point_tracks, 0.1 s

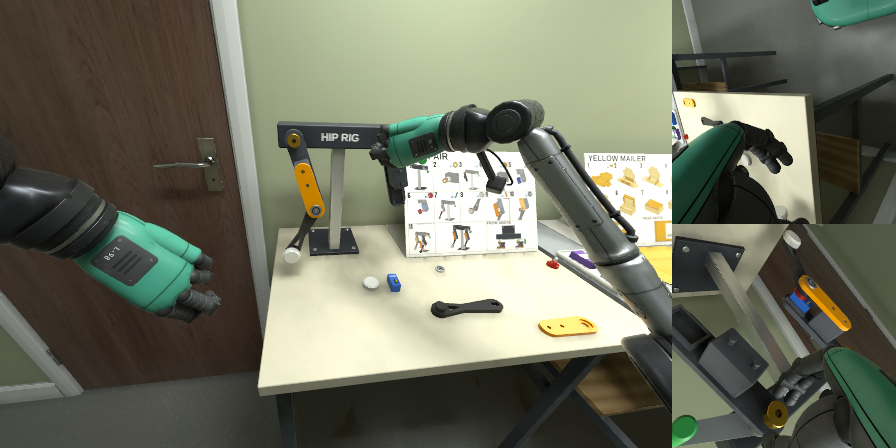R 116 -167 501, -15 -48 86, -88 46 11, 32, tips 15 23 124, 23 70 126, 6 70 125, -10 40 66, -21 39 59. L -209 85 337, -13 27 95, -79 -61 6, 52, tips 15 -13 125, 24 -80 126, 6 -81 125, -10 -40 66, -21 -39 59. Base. Camera 406, 4 -88 -48
0: (417.1, 156.1, 0.397)
1: (403.0, 135.4, 0.498)
2: (380.2, 148.0, 0.503)
3: (0.015, 0.023, 0.124)
4: (0.023, 0.070, 0.126)
5: (0.006, 0.070, 0.125)
6: (-0.010, 0.040, 0.066)
7: (-0.021, 0.039, 0.059)
10: (123.0, 280.7, 0.222)
11: (163.8, 268.3, 0.339)
12: (203.3, 301.0, 0.334)
13: (0.015, -0.013, 0.125)
14: (0.024, -0.080, 0.126)
15: (0.006, -0.081, 0.125)
16: (-0.010, -0.040, 0.066)
17: (-0.021, -0.039, 0.059)
base: (0.000, 0.000, 0.000)

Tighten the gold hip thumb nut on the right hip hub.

0: (417.1, 156.1, 0.397)
1: (400.8, 136.6, 0.498)
2: (382.3, 146.9, 0.503)
3: (0.015, 0.028, 0.124)
4: (0.024, 0.064, 0.126)
5: (0.007, 0.066, 0.125)
10: (123.1, 280.6, 0.222)
11: (163.8, 268.2, 0.339)
12: (203.4, 300.9, 0.334)
14: (0.024, -0.081, 0.126)
